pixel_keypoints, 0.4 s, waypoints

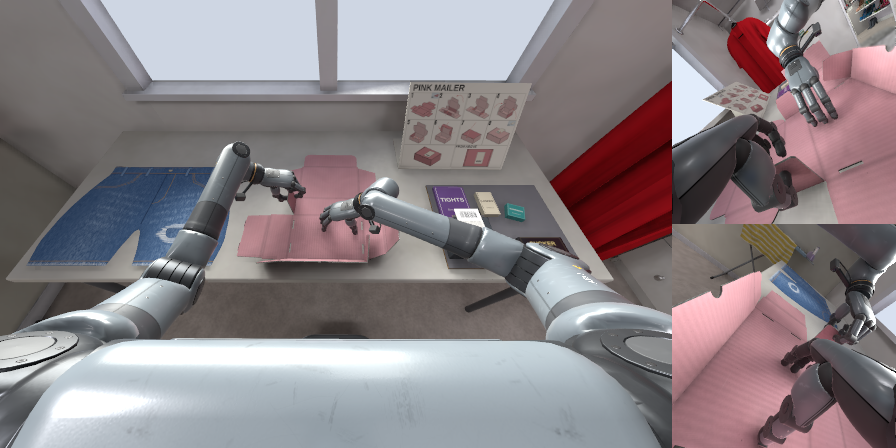R 13 16 755, -2 51 86, -98 -18 8, 89, tips 17 -6 124, 28 99 125, 6 100 125, -17 100 121. L -145 -91 775, 26 47 84, -95 29 14, 10, tips 17 -26 107, 25 -61 104, 6 -45 71, -13 -40 62. Base. Camera 667, 0 -53 -85

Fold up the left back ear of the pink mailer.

R504480521518513516489506518t498506500i500500500m500505501r500500500 L450431513469462506472459505t501494499i500500503m500501498r500500500 B500500500
